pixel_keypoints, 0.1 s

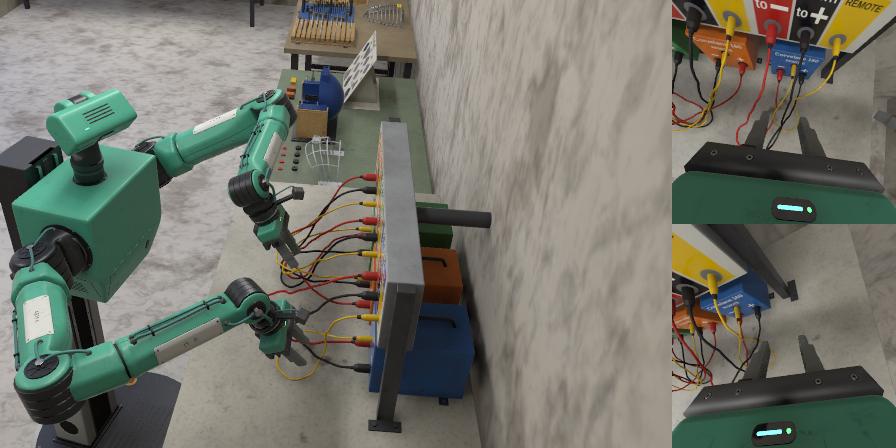R -74 271 1388, 47 59 65, -8 77 -64, 42. L -100 76 1541, 45 75 49, -6 57 -82, 42. Base. Camera 1287, 7 -81 -58

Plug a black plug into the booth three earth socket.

R418621486450652483446688479 L416480508439548508443524507 B500500500
